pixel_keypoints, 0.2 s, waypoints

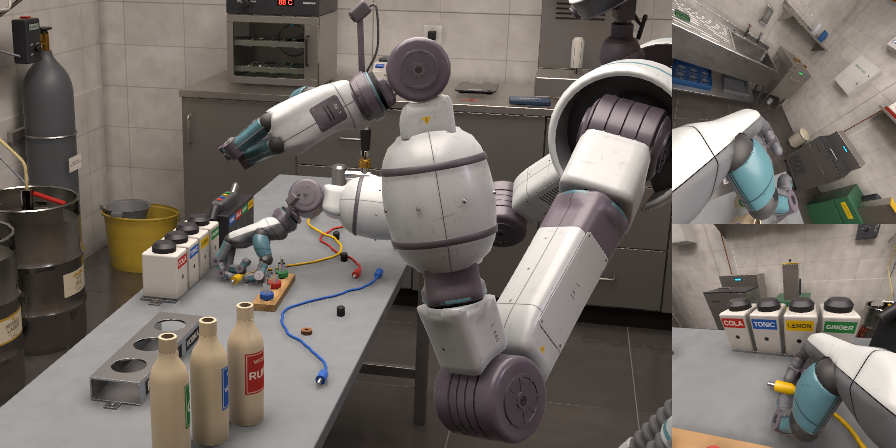R -221 132 2314, -18 94 -28, -96 -10 27, 10, tips 25 35 133, 26 77 136, 8 54 92. L -125 -111 1365, -72 20 67, 52 -49 70, 20, tips 24 -30 133, 25 -87 135, 9 -54 93. Base. Camera 1586, 1 -96 -28

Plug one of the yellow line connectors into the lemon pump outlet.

R412511500407587501396586500t500504500i501495500m500500500 L468336500413365499398382501t500500500i500500500m500500501 B500500500
